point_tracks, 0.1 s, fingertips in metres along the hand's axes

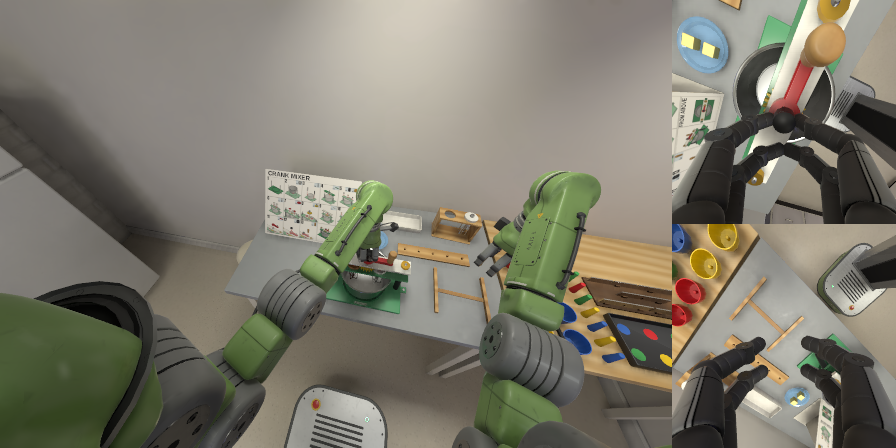R 429 106 615, 0 66 75, -85 39 -34, 39, tips 18 -28 147, 18 27 147, -18 27 147, -18 -27 147. L 94 101 745, 0 66 75, 16 74 -65, 18, tips 18 17 146, 18 -17 146, -18 -6 142, -18 6 142. Base. Camera 836, 0 -66 -75
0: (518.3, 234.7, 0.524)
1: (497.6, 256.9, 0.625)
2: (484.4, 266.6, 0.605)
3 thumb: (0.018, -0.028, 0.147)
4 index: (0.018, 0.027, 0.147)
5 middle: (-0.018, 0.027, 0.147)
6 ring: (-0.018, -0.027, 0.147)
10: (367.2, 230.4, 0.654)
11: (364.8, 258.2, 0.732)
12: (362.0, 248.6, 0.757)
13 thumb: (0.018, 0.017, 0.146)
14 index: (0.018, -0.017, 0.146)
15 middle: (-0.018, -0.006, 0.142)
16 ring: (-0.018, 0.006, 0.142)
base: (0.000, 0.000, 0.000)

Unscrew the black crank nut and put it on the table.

0: (518.3, 234.7, 0.524)
1: (497.7, 256.8, 0.625)
2: (484.3, 266.7, 0.604)
4 index: (0.018, 0.028, 0.147)
5 middle: (-0.018, 0.028, 0.147)
6 ring: (-0.018, -0.028, 0.147)
10: (368.6, 232.0, 0.649)
11: (366.9, 257.3, 0.733)
12: (362.2, 252.5, 0.745)
13 thumb: (0.018, 0.001, 0.140)
14 index: (0.018, 0.005, 0.136)
15 middle: (-0.018, 0.003, 0.137)
16 ring: (-0.018, -0.004, 0.137)
